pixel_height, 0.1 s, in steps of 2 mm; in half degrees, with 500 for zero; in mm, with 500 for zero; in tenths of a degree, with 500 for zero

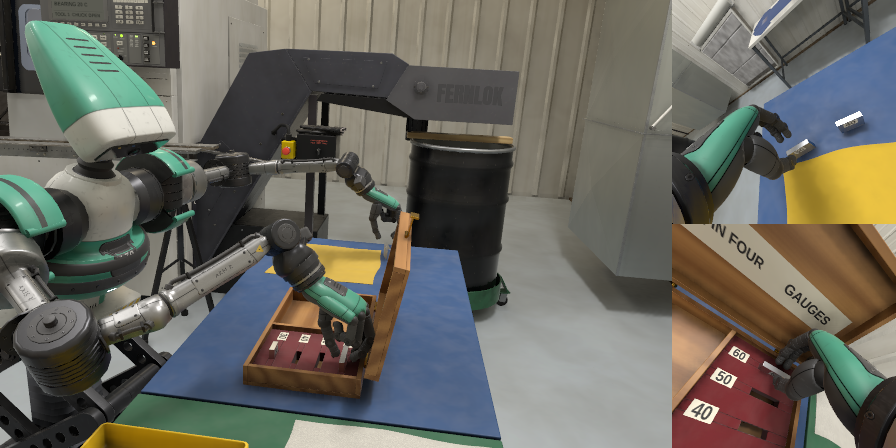R 36 443 814, 5 100 0, 99 -5 -16, 16, tips 15 31 124, 24 62 125, 7 63 125, -10 40 63, -22 40 55. L 160 425 1444, 6 100 2, -99 6 -10, 28, tips 15 -25 124, 24 -68 126, 6 -68 125, -10 -40 66, -21 -39 59. Base. Camera 1344, 1 27 96, 100 -5 0

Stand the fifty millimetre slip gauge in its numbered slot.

R345336465500500500500t500500500i500500500m500500500r500500501l500500501 L387239451500499500500t500500500i500500500m500500500r500500499l500500499 B500500500
